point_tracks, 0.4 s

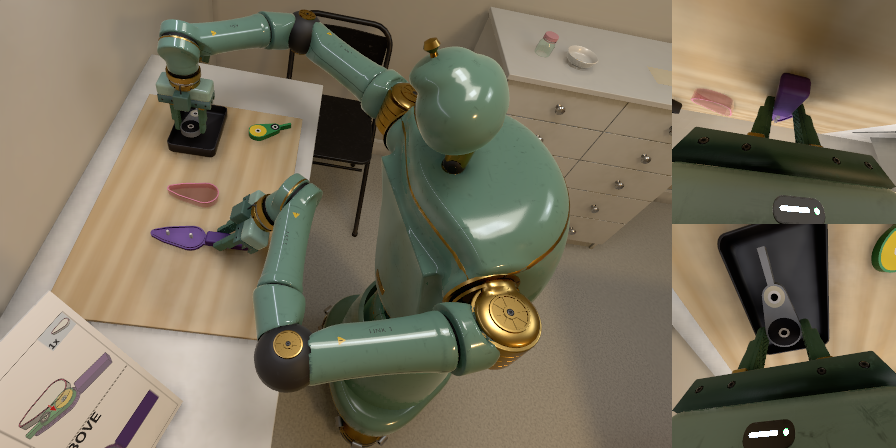R -339 -231 1024, -16 59 79, 99 14 10, 45. L -231 28 894, -78 35 52, -5 80 -60, 27. Base. Camera 791, 16 -59 -79
0: (183.9, 80.6, 0.929)
1: (175.4, 121.8, 1.021)
2: (203.8, 126.3, 1.027)
10: (262.5, 215.9, 0.831)
11: (219.2, 246.5, 0.880)
12: (224.0, 227.6, 0.908)
base: (0.000, 0.000, 0.000)

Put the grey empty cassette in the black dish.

0: (185.1, 85.4, 0.934)
1: (178.6, 126.3, 1.026)
2: (202.6, 130.1, 1.032)
10: (262.4, 216.0, 0.832)
11: (220.5, 241.1, 0.888)
12: (222.5, 233.1, 0.900)
base: (0.000, 0.000, 0.001)
